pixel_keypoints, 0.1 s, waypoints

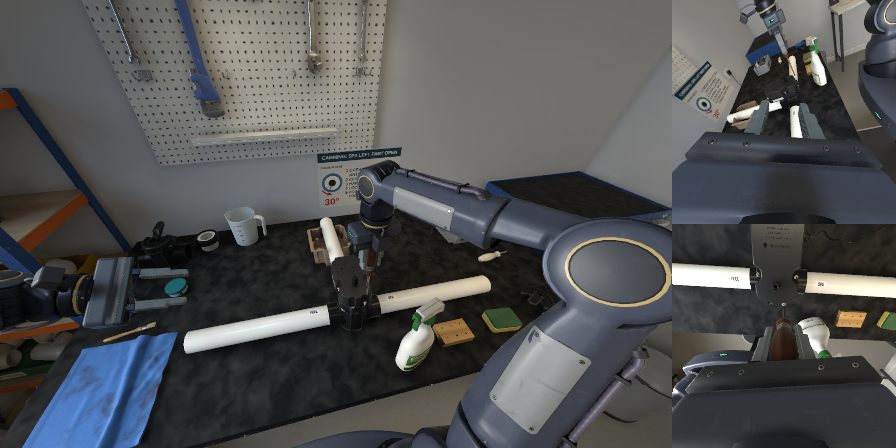R 85 95 584, 0 79 61, 94 -22 28, 27. L -301 121 452, 89 3 46, 17 90 -39, 42. Base. Camera 744, 0 -80 -60

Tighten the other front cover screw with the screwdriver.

R538503512529561517536557504 L259602498343617499346568500 B499500500
